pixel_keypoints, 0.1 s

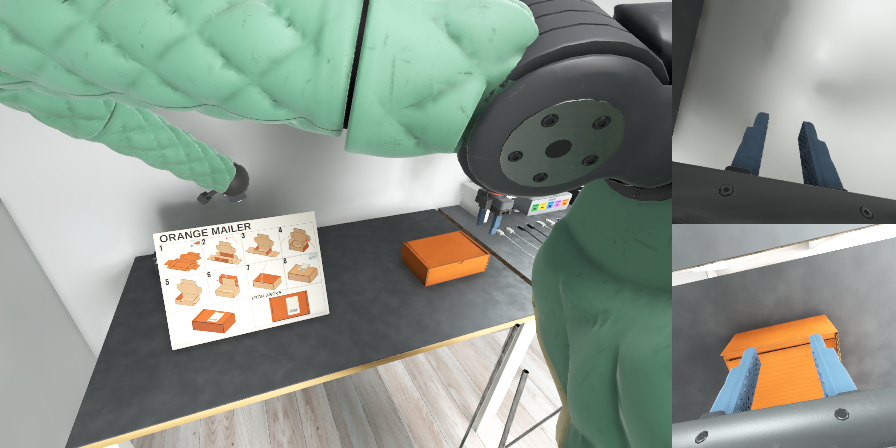R 513 8 1079, 0 85 52, 33 49 -80, 48. L -320 -124 976, -30 -7 95, -32 -93 -17, 30. Base. Camera 700, 1 -86 -51

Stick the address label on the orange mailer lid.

R658455500 L373444489375430490380453491 B500500500
